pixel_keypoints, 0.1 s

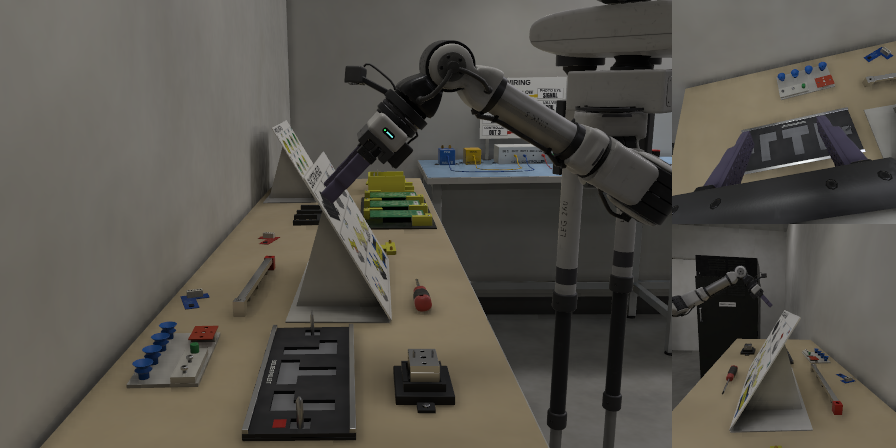R -4 -51 943, -68 72 17, 2 -21 98, 76. Base. Camera 436, -2 -98 -21

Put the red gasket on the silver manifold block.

R556347501496451501497435501 B539514501
